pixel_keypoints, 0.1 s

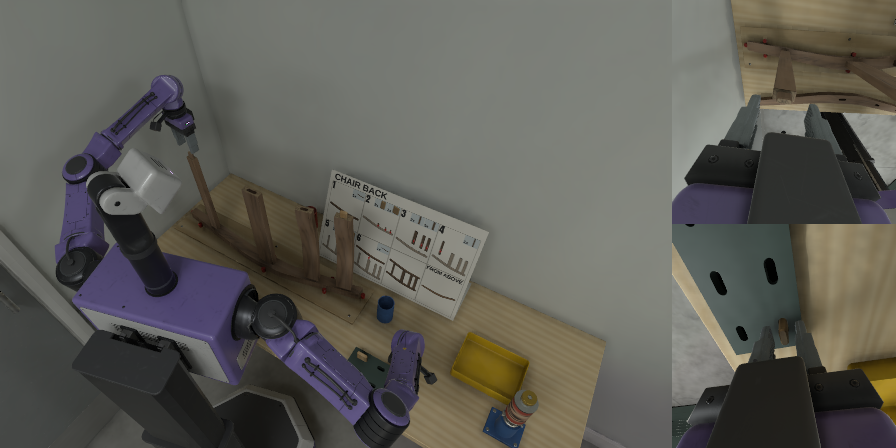R 199 463 1350, 3 65 76, 54 -65 54, 29. L -489 -262 1465, 3 65 76, 77 47 -43, 58. Base. Camera 1381, -3 -65 -76

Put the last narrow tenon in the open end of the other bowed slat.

R568701502560736502568716502 L341335500359387500344374500 B500500500
